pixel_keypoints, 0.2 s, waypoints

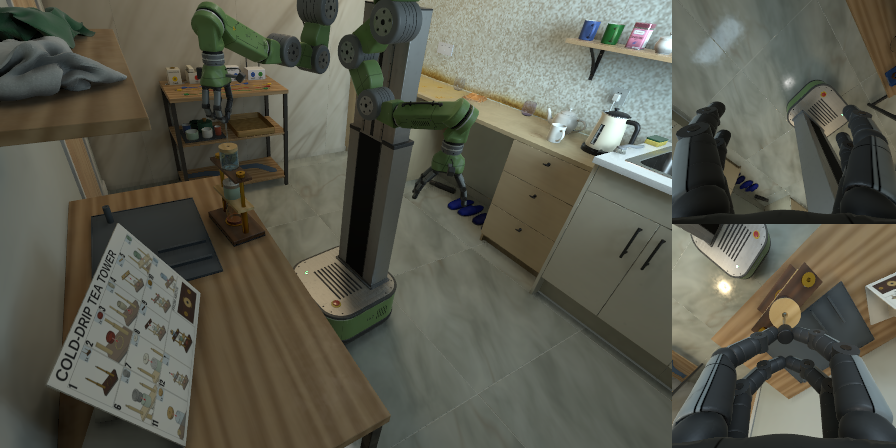R -353 -327 1108, -7 82 56, -18 55 -82, 12, tips 19 -12 147, 18 16 147, -18 7 144, -18 -4 144. L 321 -87 1136, -7 82 57, -98 -16 12, 126, tips 18 74 147, 18 -74 147, -18 -74 147, -18 74 147. Base. Camera 791, 7 -82 -57

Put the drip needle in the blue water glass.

R379279503385339498382343507t500513494i500482492m500491496r500509496 L611404500578451500625462500 B500500500
